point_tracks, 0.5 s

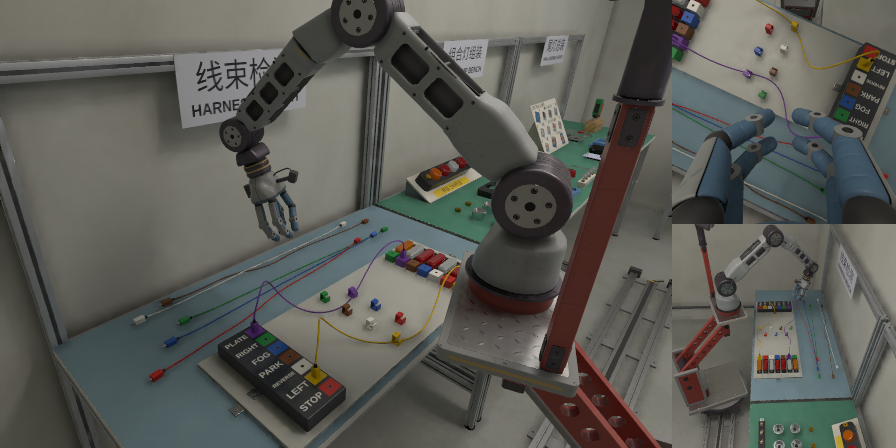R -124 16 1059, 34 89 31, -28 41 -87, 18, tips 19 -17 147, 18 17 146, -18 17 147, -18 -17 146. Base. Camera 1527, 3 -90 -44
0: (264.2, 184.5, 1.022)
1: (286.7, 226.5, 1.076)
2: (280.7, 233.2, 1.043)
3: (0.019, -0.017, 0.147)
4: (0.018, 0.017, 0.146)
5: (-0.018, 0.017, 0.147)
6: (-0.018, -0.017, 0.146)
base: (0.000, 0.000, 0.000)

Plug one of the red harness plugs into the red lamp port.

0: (296.8, 172.4, 1.108)
1: (309.8, 215.9, 1.152)
2: (298.5, 219.9, 1.128)
4: (0.018, 0.016, 0.146)
6: (-0.018, -0.016, 0.147)
